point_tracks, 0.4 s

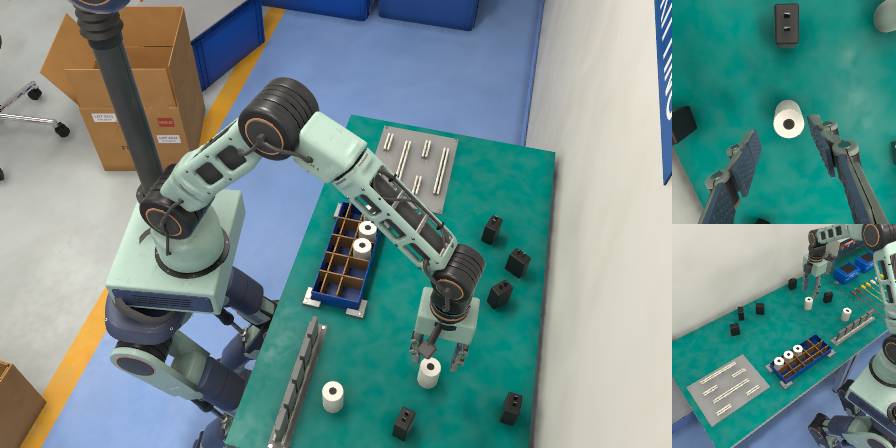R 186 246 1195, 1 61 79, -97 -20 16, 56. Base. Camera 2000, 0 -62 -79
0: (443.5, 324.0, 1.100)
1: (455.9, 360.6, 1.188)
2: (415.0, 350.9, 1.201)
base: (0.000, 0.000, 0.000)

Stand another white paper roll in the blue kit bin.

0: (441.3, 325.0, 1.108)
1: (453.8, 361.4, 1.196)
2: (413.2, 351.8, 1.208)
